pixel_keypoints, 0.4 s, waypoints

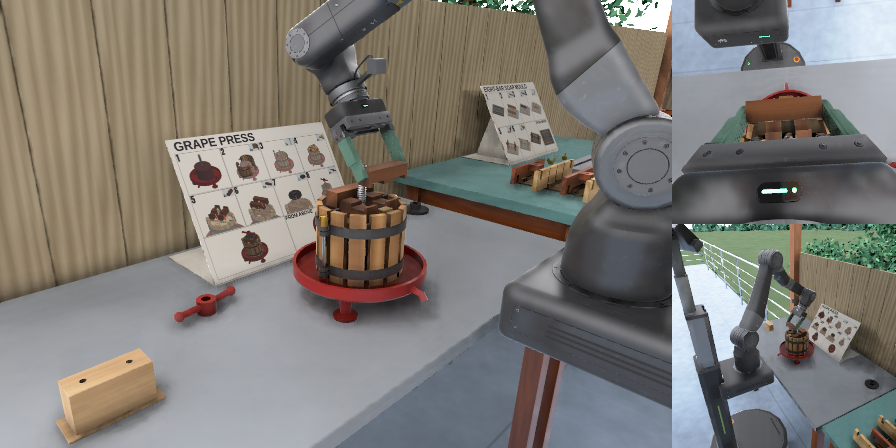R 78 -95 832, 40 91 -10, -70 24 -67, 97. Base. Camera 440, 2 -94 -34

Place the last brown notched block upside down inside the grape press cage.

R507349525554432519513448529 B500500500
